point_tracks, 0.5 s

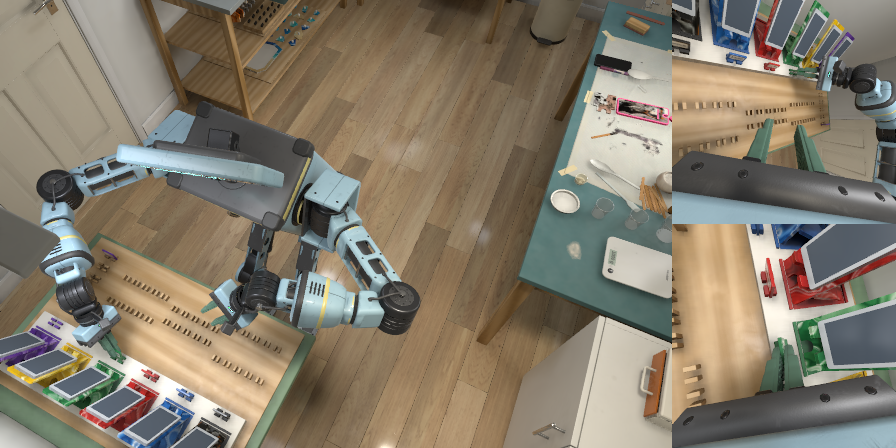R -615 352 1363, 25 83 50, -41 55 -72, 4. L -312 228 1231, -71 37 59, -57 -81 -18, 30. Base. Camera 1417, -1 -51 -86
0: (91.8, 318.1, 1.303)
1: (116.3, 346.8, 1.371)
2: (110.0, 353.2, 1.354)
10: (239.1, 300.8, 1.160)
11: (204.2, 306.3, 1.226)
12: (216.5, 321.9, 1.235)
base: (0.000, 0.000, 0.000)

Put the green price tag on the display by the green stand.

0: (93.1, 318.5, 1.310)
1: (116.9, 347.5, 1.377)
2: (111.6, 352.9, 1.363)
